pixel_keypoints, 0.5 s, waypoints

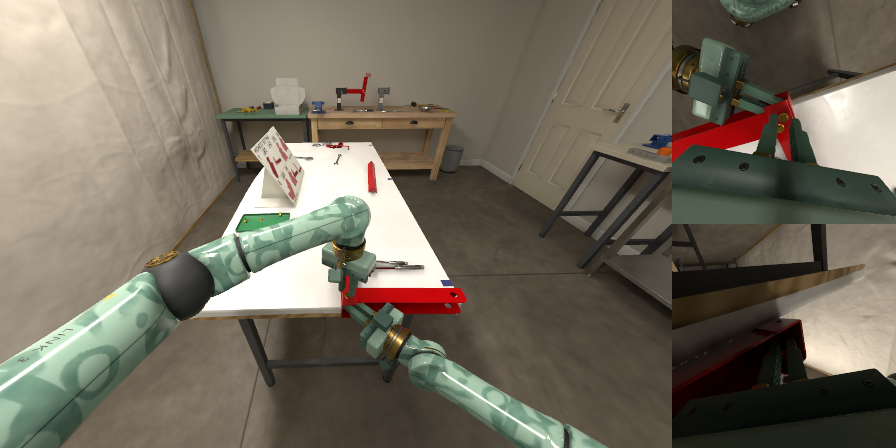R 35 203 570, -73 -40 56, -69 43 -59, 10. L 27 156 544, 1 82 57, -85 -30 44, 17. Base. Head 0 35. Camera 531, 0 -82 -57

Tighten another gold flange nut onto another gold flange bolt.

R553665500515614495510621505 L512543501504599484519596518 B500500500
